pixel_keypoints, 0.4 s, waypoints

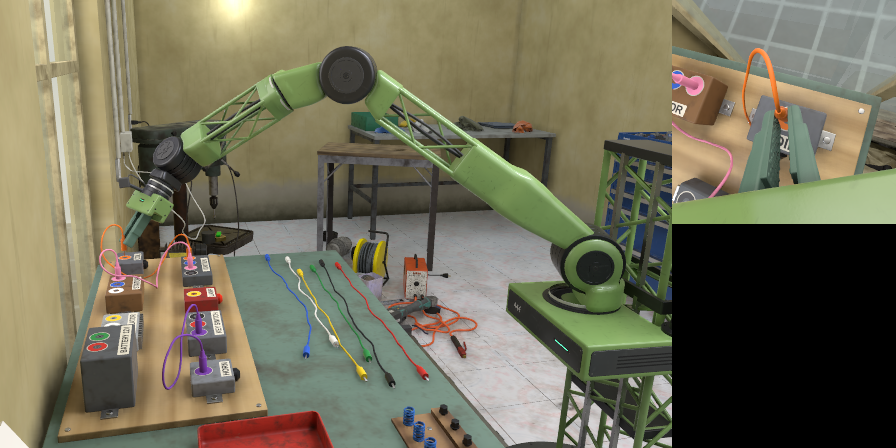R -495 53 1422, -46 86 -23, -71 -20 68, 10. Base. Camera 1374, 2 -96 -27

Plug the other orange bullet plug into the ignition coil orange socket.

R316477503291543506287541501 B500500500
